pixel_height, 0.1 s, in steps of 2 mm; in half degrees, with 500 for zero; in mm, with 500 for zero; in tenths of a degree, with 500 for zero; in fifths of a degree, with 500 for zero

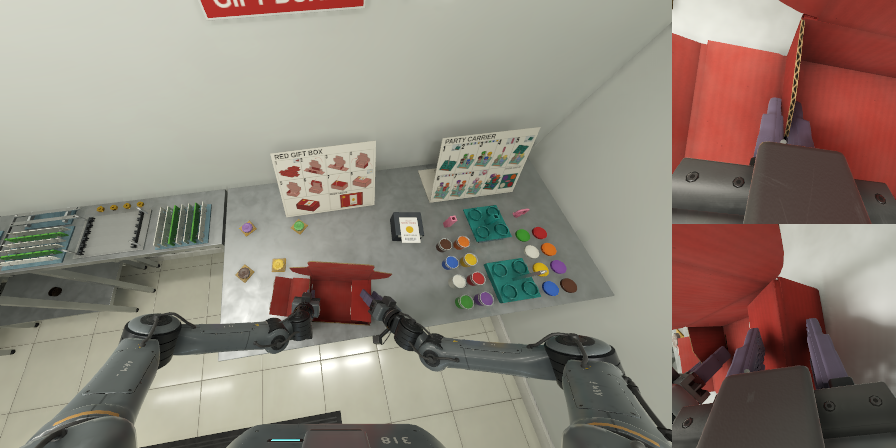R 123 872 99, -43 67 61, 82 57 -5, 44. L -101 927 108, 5 84 54, 100 -1 -7, 8. Base. Head 0 66. Camera 1807, 0 91 41, 100 0 0

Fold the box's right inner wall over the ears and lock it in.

R367294463498500475499 L310293435500501500499 B500500500
